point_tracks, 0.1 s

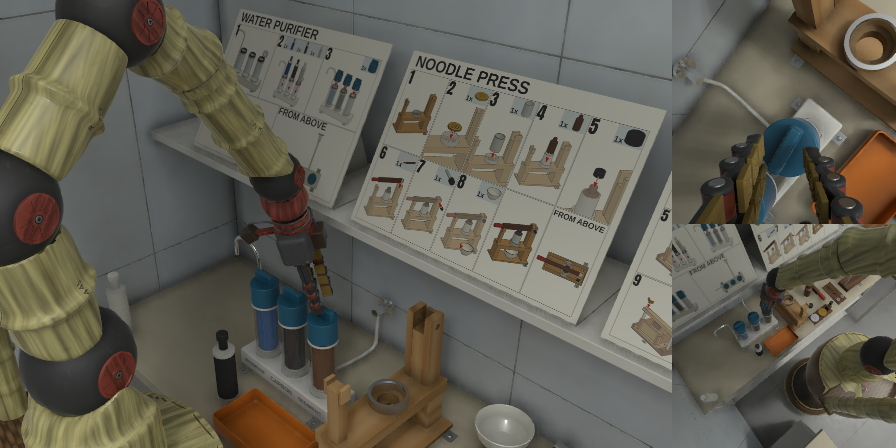R -33 131 1270, 21 74 63, -6 66 -75, 32. Camera 992, -1 -88 -48
0: (300.6, 247.6, 1.194)
1: (317.9, 284.9, 1.289)
2: (315.7, 306.1, 1.250)

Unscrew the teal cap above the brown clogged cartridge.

0: (301.4, 250.8, 1.198)
1: (324.2, 287.8, 1.290)
2: (310.7, 308.5, 1.258)
